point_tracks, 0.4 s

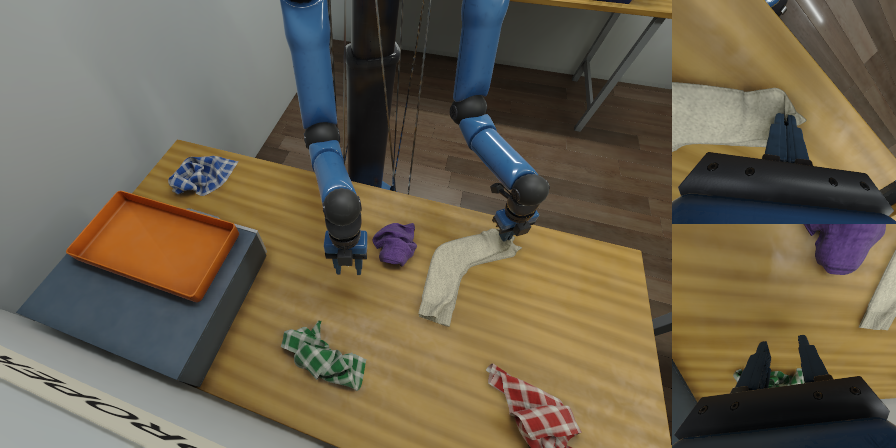R 32 110 827, 9 64 76, 99 1 -13, 40. L 499 32 971, 18 50 85, 96 -29 -3, 4. Base. Camera 885, -4 -54 -84
0: (344.5, 237.6, 0.736)
1: (335.9, 266.5, 0.831)
2: (359.8, 267.1, 0.823)
10: (516.6, 212.3, 0.869)
11: (508.7, 232.8, 0.970)
12: (500.9, 235.1, 0.971)
base: (0.000, 0.000, 0.000)

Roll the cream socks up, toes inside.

10: (515.4, 212.4, 0.866)
11: (508.9, 232.4, 0.967)
12: (501.0, 234.8, 0.968)
